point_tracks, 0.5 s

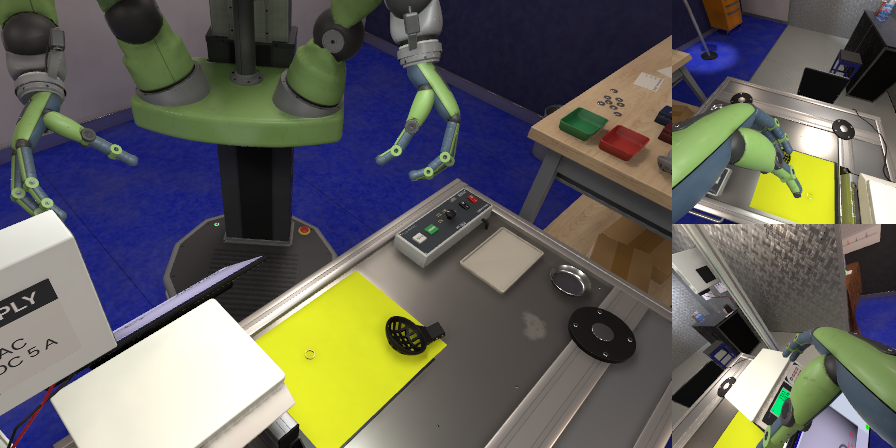R -347 -56 711, 68 71 20, -47 62 -63, 118, tips 15 -28 141, 23 110 144, 6 110 144. L 102 -91 755, -46 86 22, -89 -46 -4, 40, tips 15 -9 146, 23 -65 144, 6 -65 144. Camera 1625, 8 -72 -68
0: (28.1, 121.8, 0.687)
1: (129.6, 158.4, 0.754)
2: (55.1, 213.5, 0.668)
3: (0.015, -0.028, 0.141)
4: (0.023, 0.110, 0.144)
5: (0.006, 0.110, 0.144)
10: (440.7, 91.6, 0.729)
11: (384.0, 154.6, 0.754)
12: (418.8, 172.9, 0.757)
13: (0.015, -0.009, 0.146)
14: (0.023, -0.065, 0.144)
15: (0.006, -0.065, 0.144)

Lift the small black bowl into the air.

0: (28.5, 122.0, 0.687)
1: (130.0, 158.5, 0.754)
2: (55.6, 213.7, 0.667)
10: (417.8, 161.4, 0.731)
11: (364.6, 217.4, 0.779)
12: (388.8, 232.7, 0.777)
13: (0.015, -0.023, 0.148)
14: (0.023, -0.059, 0.143)
15: (0.006, -0.061, 0.143)
